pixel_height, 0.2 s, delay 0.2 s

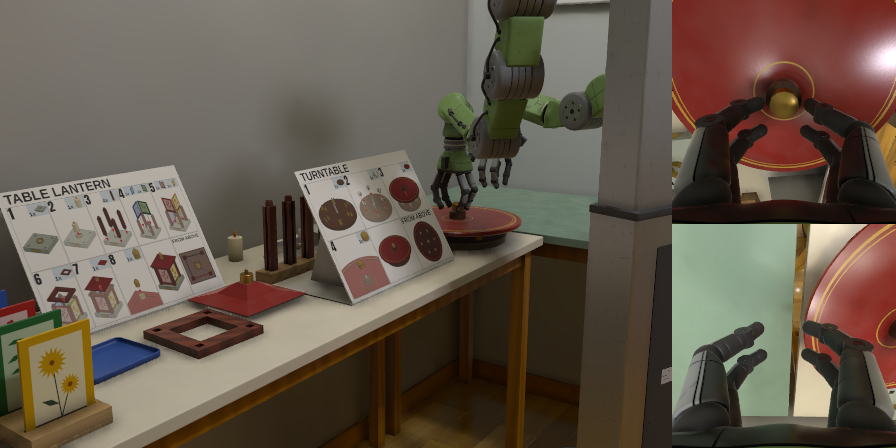R 456 382 2171, 0 100 0, -59 0 -81, 42, tips 18 -29 147, 18 29 147, -18 29 146, -18 -29 146. L 311 413 2001, 0 100 0, 68 0 -73, 41, tips 18 29 146, 18 -29 147, -18 -28 146, -18 28 147. Base. Camera 514, 0 22 97, 100 2 0

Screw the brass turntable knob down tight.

R494181132500500500501t500500500i500500501m500500500r500500500 L453204100500501500486t500494500i500506500m500505500r500494500 B500500500
